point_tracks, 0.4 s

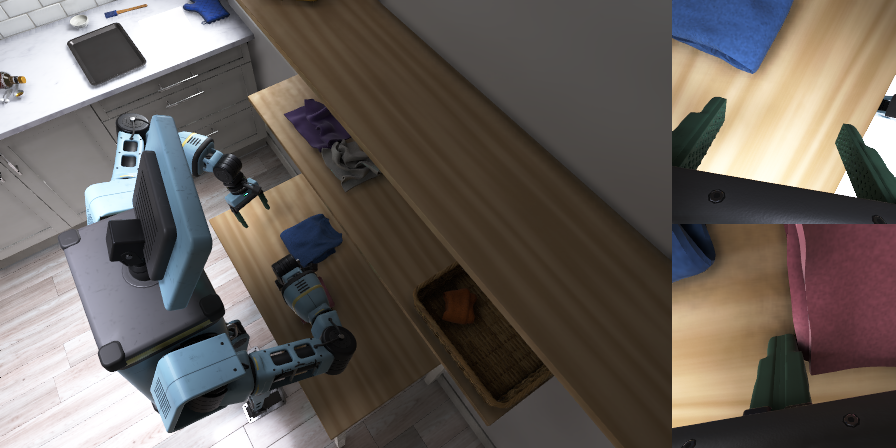R -156 220 1511, -3 40 92, 54 78 -32, 0. L -278 -31 1503, 30 69 65, -68 64 -36, 90. Base. Camera 2236, -1 -50 -87
0: (287.5, 276.1, 1.401)
1: (288.6, 283.8, 1.514)
2: (291.5, 288.5, 1.508)
10: (239.3, 188.2, 1.425)
11: (242.7, 224.2, 1.483)
12: (266.5, 204.2, 1.523)
base: (0.000, 0.000, 0.000)

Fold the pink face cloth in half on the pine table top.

0: (288.1, 276.2, 1.393)
1: (289.1, 283.8, 1.506)
2: (292.1, 288.6, 1.500)
